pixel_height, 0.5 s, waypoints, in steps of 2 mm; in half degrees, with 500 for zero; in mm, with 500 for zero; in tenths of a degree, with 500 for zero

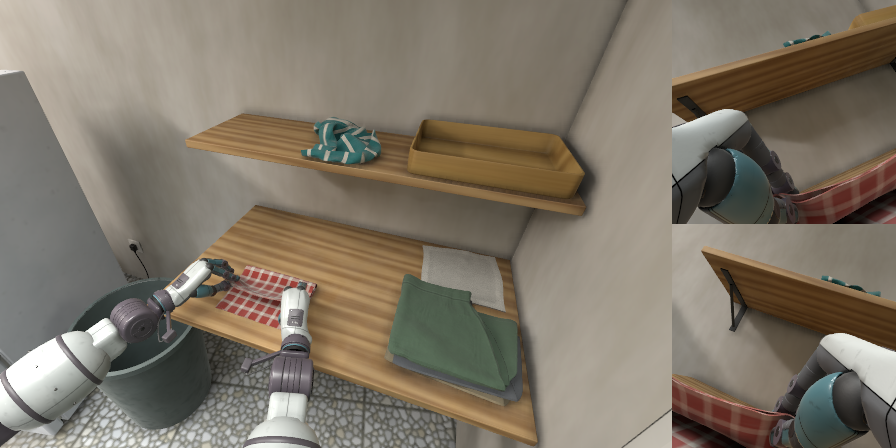R -100 664 595, -8 59 80, 12 -79 60, 0, tips 21 47 155, 30 65 156, 5 62 154. L -289 662 664, 58 58 57, -28 80 -53, 0, tips 22 -46 154, 31 -64 155, 6 -61 154. Base. Camera 1504, 1 57 82, 100 -2 0

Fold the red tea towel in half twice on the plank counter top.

R291303415500500500501t502523492i499484494m501496498 L229283415t502478492i498515494m501505498 B500500500
